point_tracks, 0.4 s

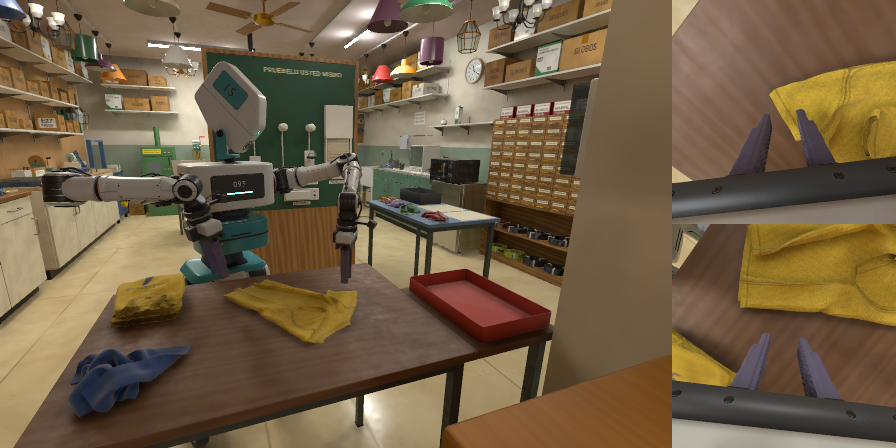R -337 138 964, 17 89 41, 74 16 -65, 39. L 34 180 1127, -2 97 25, -25 24 -94, 37. Base. Camera 1306, 0 -97 -24
0: (205.2, 234.0, 0.915)
1: (213.8, 267.8, 0.984)
2: (224.3, 273.0, 0.945)
10: (345.9, 242.2, 1.097)
11: (343.2, 279.2, 1.100)
12: (346.8, 272.8, 1.154)
base: (0.000, 0.000, 0.000)

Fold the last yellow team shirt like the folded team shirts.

0: (205.1, 234.0, 0.915)
1: (213.7, 267.9, 0.984)
2: (224.3, 273.0, 0.945)
10: (354.0, 242.6, 1.096)
11: (352.4, 280.0, 1.096)
12: (354.0, 273.2, 1.154)
